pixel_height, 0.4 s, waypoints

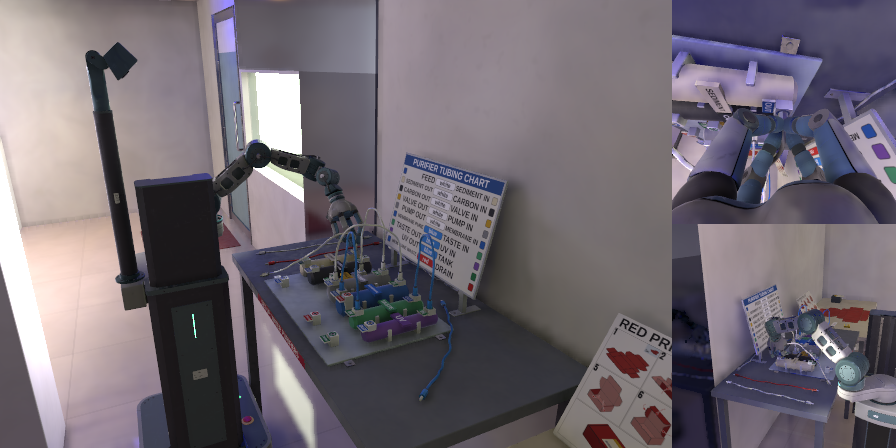R 54 622 1666, 35 79 -50, 90 -44 -6, 6, tips 0 -12 155, 10 0 155, 0 13 158, -14 0 158. Base. Camera 728, -1 32 95, 100 2 0

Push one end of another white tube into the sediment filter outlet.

R353239109501500501512t500492502i509500502m500506499r494500499 B500500500
